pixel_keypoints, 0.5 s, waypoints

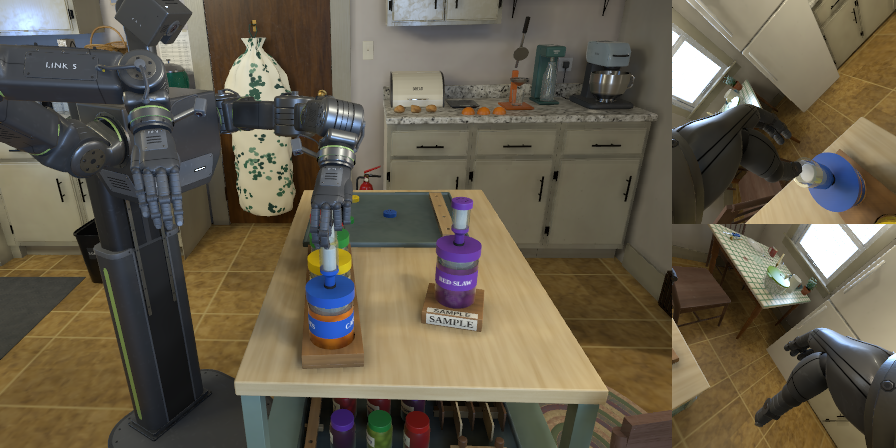R -242 -24 736, 3 92 40, 32 37 -87, 81, tips 13 -10 103, 18 89 104, 3 90 105, -11 90 102, -24 88 86. L -18 21 826, 2 92 39, 17 -39 90, 34, tips 13 -16 104, 20 -62 105, 6 -63 105, -8 -34 55, -18 -33 50. Base. Camera 1447, -2 -92 -39

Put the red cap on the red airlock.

R325356500337459500340493500 L490373528495464535489486517t500509500i500491500m500490500r500500500l500500500 B500500500
